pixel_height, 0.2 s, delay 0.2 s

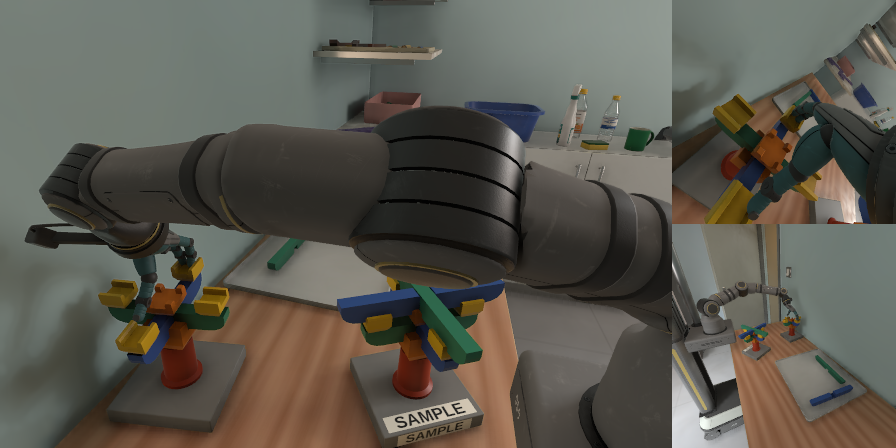R -228 312 454, -2 100 1, 10 -1 100, 81, tips 12 -27 93, 17 105 94, 4 104 96. Base. Camera 492, 1 42 91, 100 -2 0

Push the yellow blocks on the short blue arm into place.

R163286185501452501500t501497498i505504497m496503497 B500500500
